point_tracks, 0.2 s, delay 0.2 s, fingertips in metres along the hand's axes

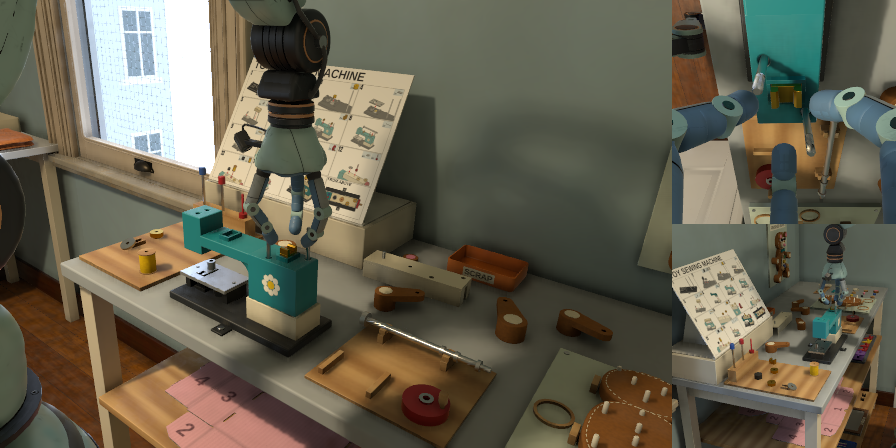R -62 11 720, -3 93 35, 91 -12 39, 38, tips 0 -27 147, 23 14 147, -23 14 147. Base. Camera 435, 5 -93 -37
0: (290.3, 145.6, 0.678)
1: (270.3, 233.6, 0.709)
2: (309.8, 228.3, 0.732)
3 thumb: (0.000, -0.027, 0.147)
4 index: (0.023, 0.014, 0.147)
5 middle: (-0.023, 0.014, 0.147)
base: (0.000, 0.000, 0.000)

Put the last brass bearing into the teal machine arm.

0: (285.4, 111.1, 0.674)
1: (269.7, 202.7, 0.699)
2: (301.6, 194.9, 0.735)
3 thumb: (0.000, -0.026, 0.147)
4 index: (0.023, 0.013, 0.147)
5 middle: (-0.022, 0.013, 0.147)
